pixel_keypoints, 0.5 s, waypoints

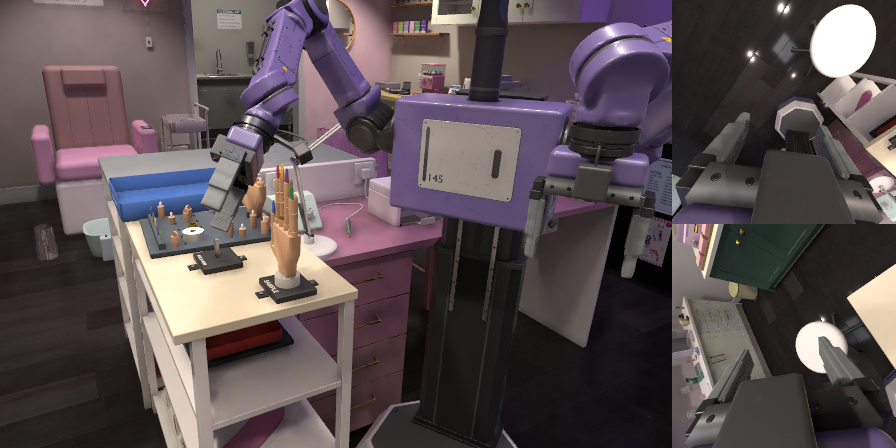R -176 -17 732, -33 89 -31, -12 28 95, 94. L 288 36 585, -2 94 35, -86 -19 47, 94. Base. Camera 475, 2 -94 -35

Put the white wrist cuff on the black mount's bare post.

R351406590321483594306501566 L759395500 B500500500
